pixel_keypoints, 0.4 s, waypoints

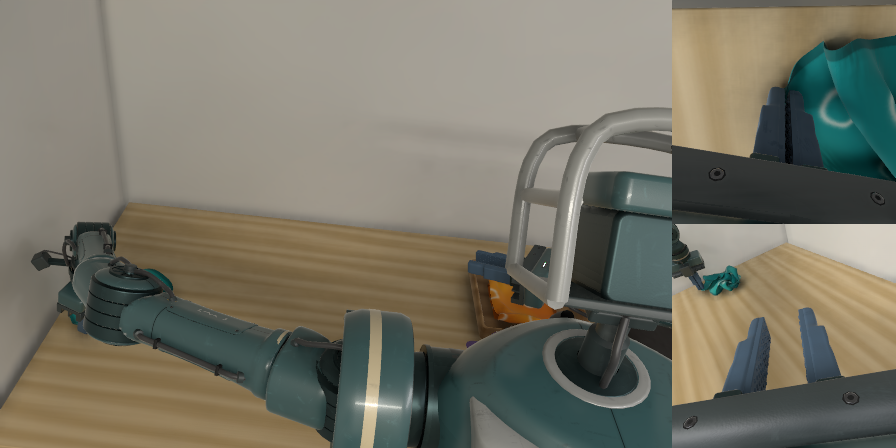R 238 64 1071, -84 -19 51, 54 -44 72, 24. L -459 185 1182, -29 75 59, 30 -51 80, 2. Base. Camera 1675, 8 -82 -57

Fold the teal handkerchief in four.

R714580500 L252553479253617483243631479
